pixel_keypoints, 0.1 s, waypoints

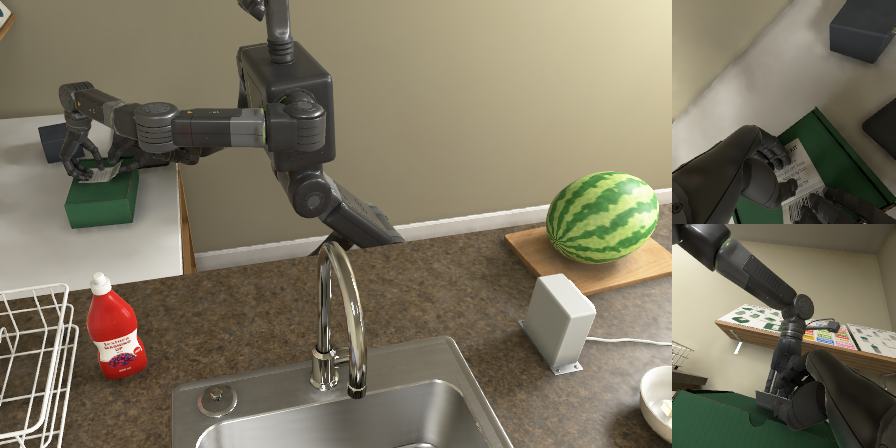R -602 -165 1564, -65 66 -37, -41 -72 -57, 14, tips 15 32 124, 21 61 125, 4 61 125, -13 62 122, -28 64 109. L -668 -150 1559, 39 69 61, 90 -42 -9, 19, tips 15 -28 124, 21 -62 124, 4 -63 124, -12 -66 121, -27 -68 109. Base. Camera 1740, 2 -81 -59

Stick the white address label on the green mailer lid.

R316371500287419502278402499t500499500i500500500m500499500r500500500l500500500 L230371503268415503253427503t500499500i501489503m500491504r500500500
